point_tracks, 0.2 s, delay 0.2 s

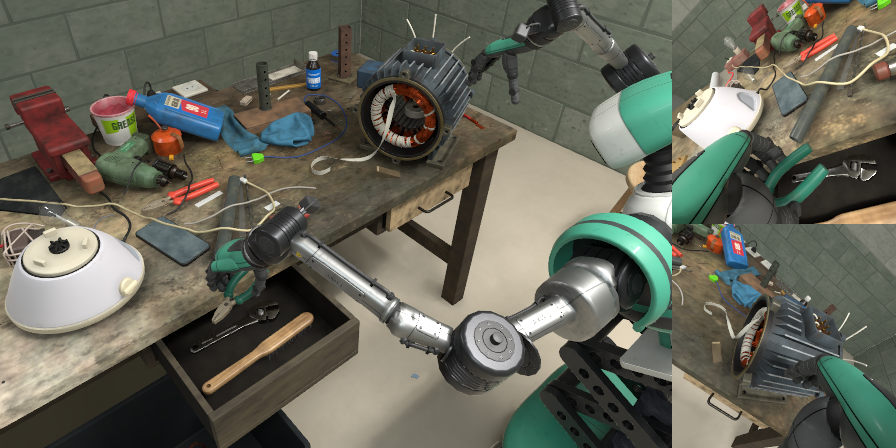R 343 -295 1165, -1 76 65, -65 -50 58, 96, tips 15 -12 123, 21 106 124, 4 106 125, -13 107 122, -28 104 102. L -162 111 962, -1 75 66, 84 36 -40, 46, tips 15 -26 123, 21 -88 126, 4 -85 125, -13 -81 122, -28 -85 109. Camera 906, 1 -76 -65
0: (503.3, 33.9, 1.088)
1: (514.0, 97.8, 1.132)
2: (470.7, 79.3, 1.199)
3: (0.015, -0.012, 0.123)
4: (0.021, 0.106, 0.124)
5: (0.004, 0.106, 0.125)
6: (-0.013, 0.107, 0.122)
7: (-0.028, 0.104, 0.102)
10: (238.1, 235.7, 0.882)
11: (259.7, 292.0, 0.949)
12: (231.5, 277.2, 0.975)
13: (0.015, -0.026, 0.123)
14: (0.021, -0.088, 0.126)
15: (0.004, -0.085, 0.125)
16: (-0.013, -0.081, 0.122)
17: (-0.028, -0.085, 0.109)

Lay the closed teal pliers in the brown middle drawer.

10: (224.5, 281.3, 0.912)
11: (243.0, 330.8, 0.981)
12: (221.9, 319.0, 1.001)
13: (0.018, -0.060, 0.109)
14: (0.020, -0.068, 0.125)
15: (0.005, -0.067, 0.122)
16: (-0.013, -0.079, 0.122)
